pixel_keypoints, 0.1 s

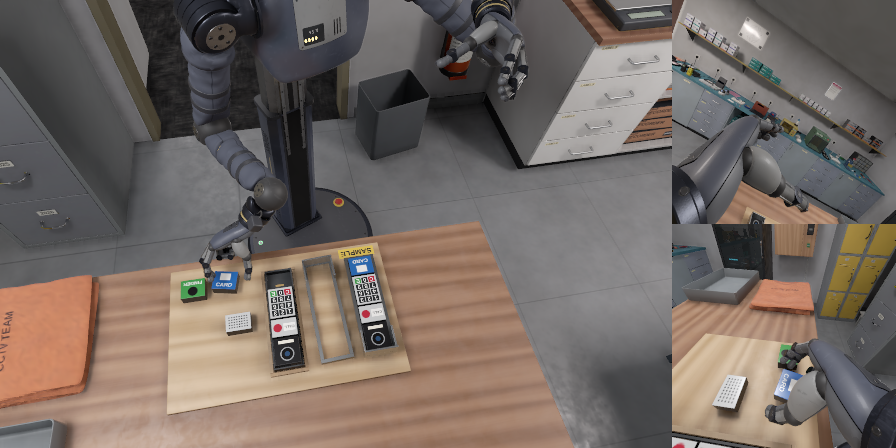R -247 118 1024, -1 91 41, -100 -1 0, 67, tips 15 6 124, 24 87 125, 6 88 125, -10 40 66, -21 39 59. L 218 -244 707, -68 70 -20, -66 -48 58, 96, tips 15 12 123, 21 -106 124, 4 -106 125, -13 -107 122, -28 -104 102. Camera 1011, 1 -54 -84

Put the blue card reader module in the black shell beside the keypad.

R385499527406572517369569518t500500500i500500500m500500500r500500500l500500499 L680203500
